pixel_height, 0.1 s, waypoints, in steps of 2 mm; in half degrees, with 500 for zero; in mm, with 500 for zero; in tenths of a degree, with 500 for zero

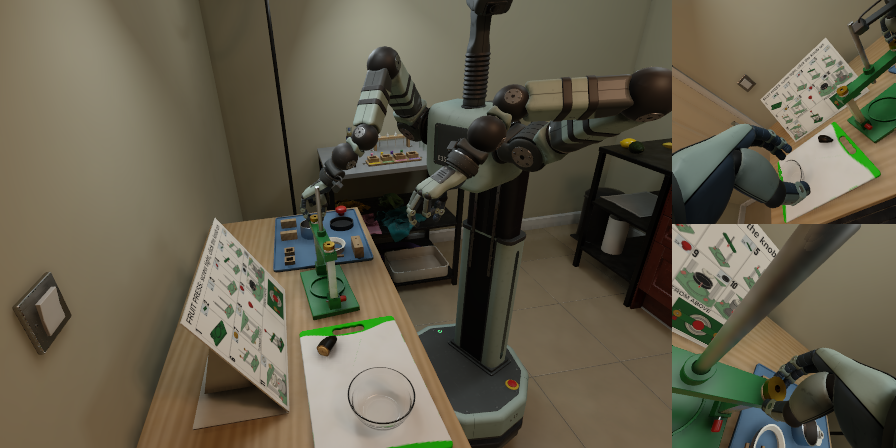R -95 479 1007, 0 100 0, -97 0 26, 23, tips 13 21 104, 20 57 105, 5 55 105, -9 36 47. L 161 367 728, -12 99 5, 92 9 38, 40, tips 13 -13 104, 19 -65 105, 5 -66 105, -9 -34 55. Base. Camera 1529, -3 45 89, 100 7 0

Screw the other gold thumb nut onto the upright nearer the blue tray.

R314216525500496500502t499499500i501501500m500501500r500500500 L425218581500500500501t500501500i500500500m500499500r500499500 B500499500
